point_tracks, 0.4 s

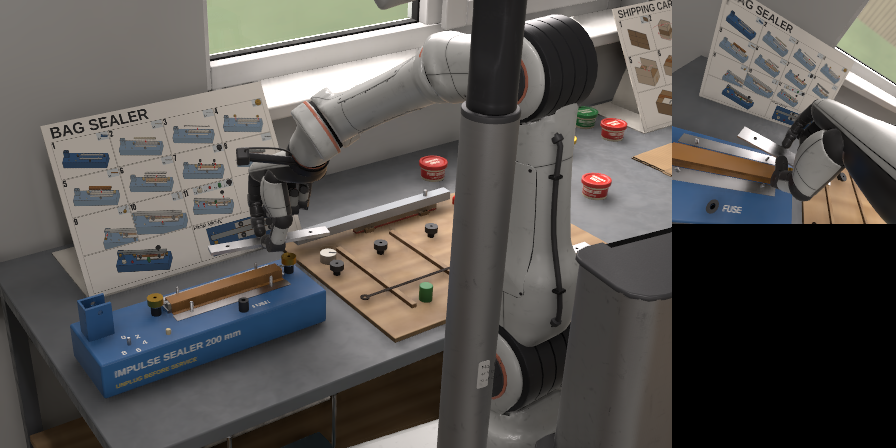R -116 30 1596, -14 89 43, -34 -45 83, 7, tips 25 46 155, 25 84 157, 9 64 89, -15 61 80, -31 60 72. Base. Camera 887, 1 -88 -47
0: (271.9, 173.9, 1.545)
1: (266.1, 245.4, 1.585)
2: (261.3, 237.6, 1.607)
3: (0.025, 0.046, 0.155)
4: (0.025, 0.084, 0.157)
5: (0.009, 0.064, 0.089)
6: (-0.015, 0.061, 0.080)
7: (-0.031, 0.060, 0.072)
base: (0.000, 0.000, 0.000)

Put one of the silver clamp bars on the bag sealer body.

0: (222.6, 193.1, 1.514)
1: (218.3, 265.5, 1.553)
2: (212.8, 260.0, 1.568)
3: (0.026, 0.057, 0.150)
4: (0.027, 0.075, 0.153)
6: (-0.014, 0.061, 0.080)
